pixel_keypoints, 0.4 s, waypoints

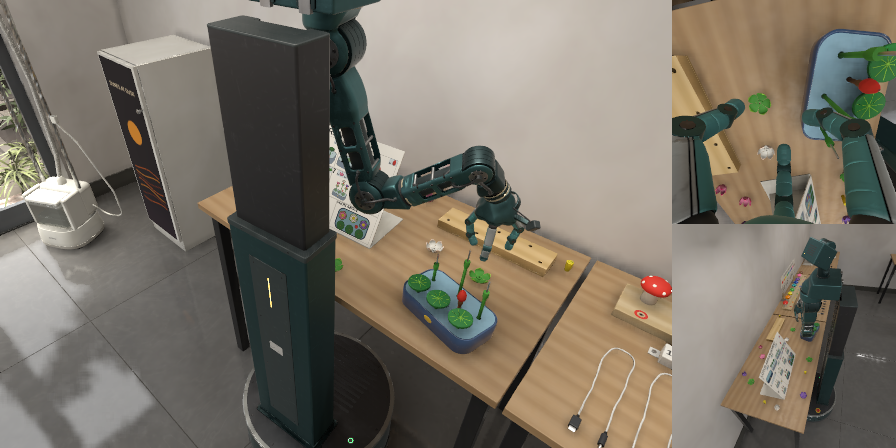R 365 56 1061, -2 80 60, -99 7 -13, 67, tips 0 -60 152, 29 17 153, -28 16 153. Base. Camera 845, 1 -80 -61

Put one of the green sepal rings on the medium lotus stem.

R648512612655563601622564608t500500500i500500500m501499500 B500500500
